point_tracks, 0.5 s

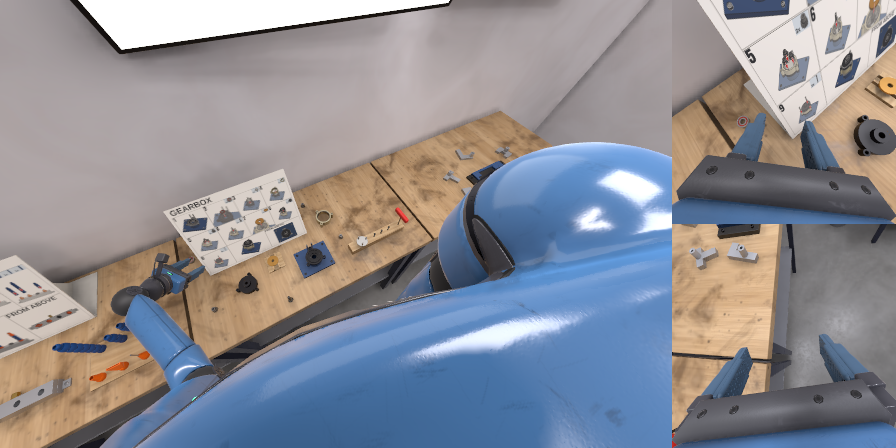R 474 42 854, 40 6 91, 64 69 -33, 94. L -513 153 806, 12 -22 97, 91 41 -2, 50. Base. Camera 881, 0 -51 -86
0: (463.3, 233.3, 0.744)
1: (447.3, 223.7, 0.873)
2: (472.1, 244.8, 0.835)
10: (163.6, 281.3, 0.690)
11: (201.2, 269.5, 0.805)
12: (183.7, 261.4, 0.806)
base: (0.000, 0.000, 0.000)

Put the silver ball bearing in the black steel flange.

0: (463.3, 233.3, 0.745)
1: (447.3, 223.6, 0.873)
2: (472.1, 244.7, 0.835)
10: (159.7, 276.4, 0.755)
11: (190.9, 260.2, 0.871)
12: (172.5, 261.0, 0.869)
